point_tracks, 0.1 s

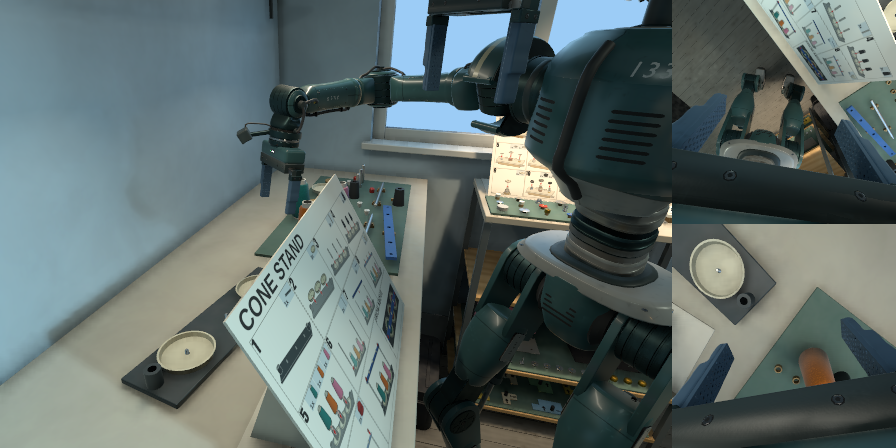R -130 -54 849, -16 93 33, -58 -36 73, 108. L 148 -160 443, -3 91 42, -43 -39 81, 110. Base. Camera 1295, 3 -91 -42
0: (282.6, 144.3, 0.810)
1: (290.6, 208.2, 0.802)
2: (263.2, 190.0, 0.896)
10: (484.1, -40.5, 0.392)
11: (428.5, 79.1, 0.496)
12: (509.0, 90.7, 0.390)
base: (0.000, 0.000, 0.000)

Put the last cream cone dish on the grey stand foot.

0: (290.4, 139.6, 0.859)
1: (296.8, 199.9, 0.851)
2: (272.7, 183.0, 0.948)
10: (484.2, -40.5, 0.392)
11: (428.5, 79.2, 0.496)
12: (509.1, 90.7, 0.390)
